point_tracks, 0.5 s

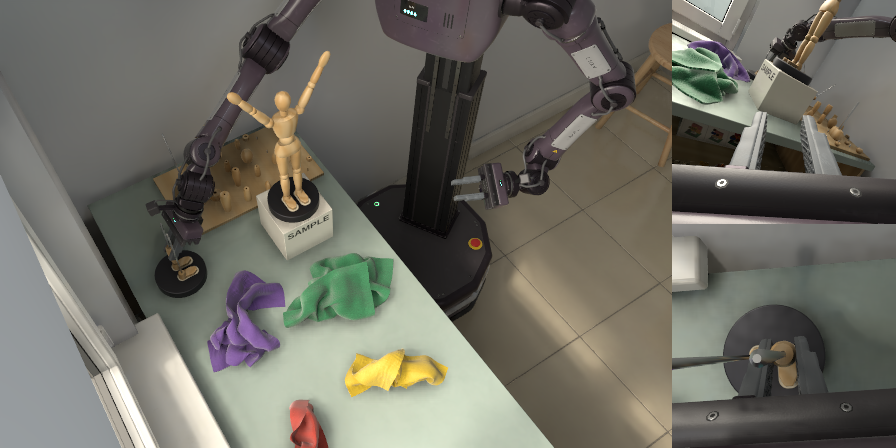R -398 66 1645, -40 73 55, -55 -68 50, 18. L 310 -86 1728, -97 11 -20, -15 -97 17, 30. Base. Camera 2207, -2 -58 -82
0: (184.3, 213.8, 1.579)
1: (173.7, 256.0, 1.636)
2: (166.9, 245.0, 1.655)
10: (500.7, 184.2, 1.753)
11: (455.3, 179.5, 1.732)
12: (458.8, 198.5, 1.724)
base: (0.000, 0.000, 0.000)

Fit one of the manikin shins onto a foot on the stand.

0: (184.8, 215.0, 1.584)
1: (175.2, 258.5, 1.638)
2: (166.6, 244.6, 1.662)
10: (500.6, 184.0, 1.753)
11: (455.2, 179.4, 1.733)
12: (458.7, 198.4, 1.724)
